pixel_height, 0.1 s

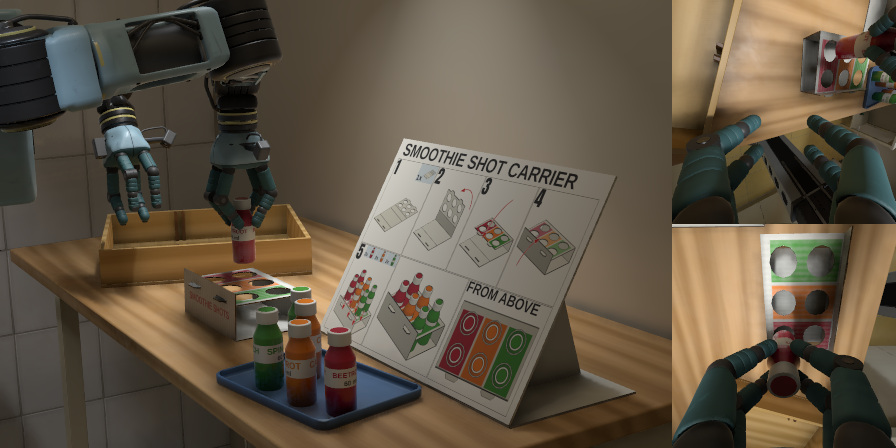R -151 329 1608, 0 100 0, -86 0 -51, 12, tips 19 -14 130, 19 14 130, -19 13 130, -19 -13 130. L -323 326 1690, 24 88 -41, 45 -47 -76, 47, tips 19 31 131, 19 -32 131, -19 -31 132, -19 31 131. Base. Camera 471, -1 21 98, 100 3 0

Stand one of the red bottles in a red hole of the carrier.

R241221135500500500489t499507498i501487495m501488495r501514494 L138207145t500500500i500500500m500499500r500500500 B500500500
